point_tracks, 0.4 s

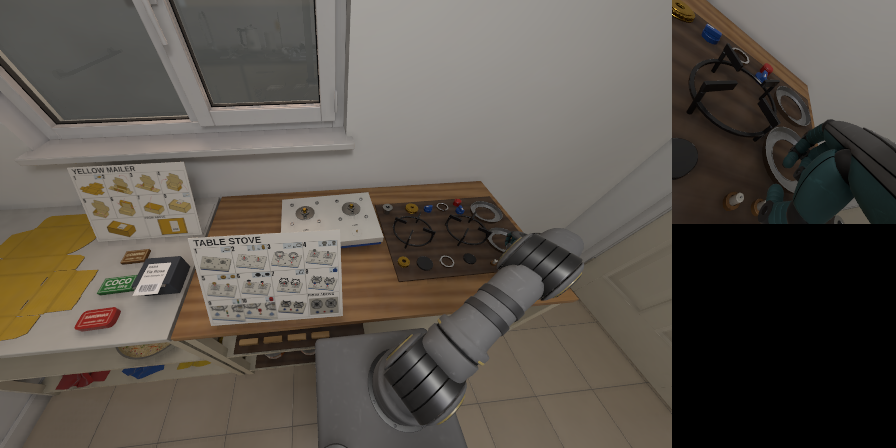R 598 91 787, 1 63 77, 33 -73 59, 11, tips 14 22 91, 14 57 91, 6 36 62. Base. Head -6 49. Camera 753, 0 -66 -75
0: (527.6, 227.9, 0.694)
1: (505.8, 252.6, 0.778)
2: (504.8, 245.4, 0.796)
3: (0.014, 0.022, 0.091)
4: (0.014, 0.057, 0.091)
5: (0.006, 0.036, 0.062)
base: (0.000, 0.000, 0.000)
head: (-0.099, 0.851)

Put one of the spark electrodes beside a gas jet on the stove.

0: (527.9, 232.0, 0.703)
1: (506.4, 255.9, 0.787)
2: (505.4, 248.7, 0.805)
3: (0.014, 0.023, 0.091)
4: (0.014, 0.057, 0.092)
5: (0.006, 0.036, 0.061)
